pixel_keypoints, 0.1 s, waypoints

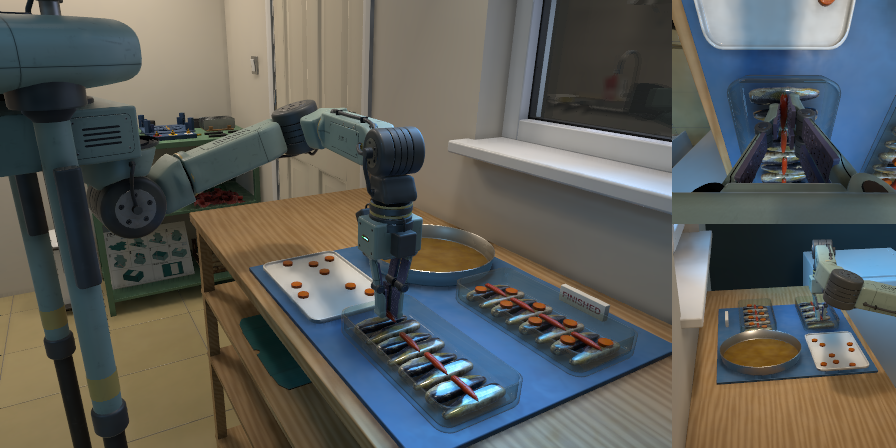R 80 128 802, -1 94 34, 89 -15 44, 9. Base. Camera 451, 0 -94 -34

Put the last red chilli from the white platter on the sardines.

R551525506539632504558625507 B500500500
